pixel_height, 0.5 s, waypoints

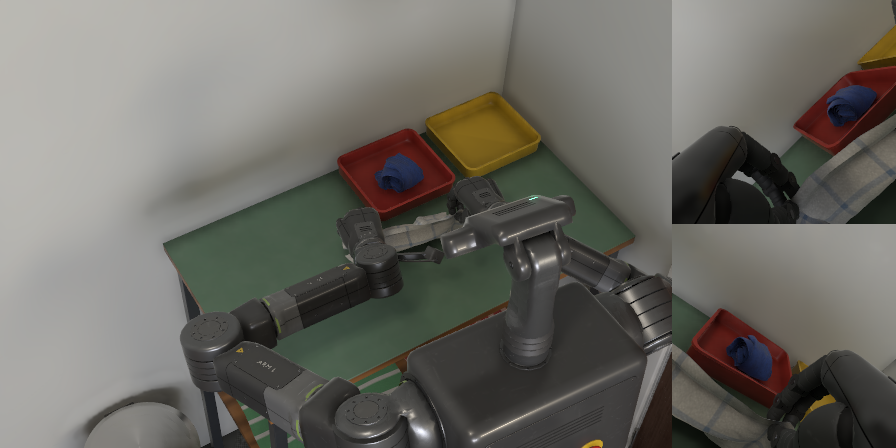R 219 1512 1322, -16 91 39, -35 -42 84, 0, tips 16 42 123, 23 54 125, 6 51 124, -10 43 56, -22 42 51. L 41 1511 1256, -9 90 42, 17 43 -89, 0, tips 14 -40 123, 23 -51 125, 5 -52 124, -10 -43 56, -22 -41 51. Base. Camera 1588, -1 76 65, 100 1 0

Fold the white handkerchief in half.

R467245035503500501500t502516493i498491496m500494497r500500500l500500500 L373273036502500501500t503482493i498509496m500508496r500500500l500500501 B500500500
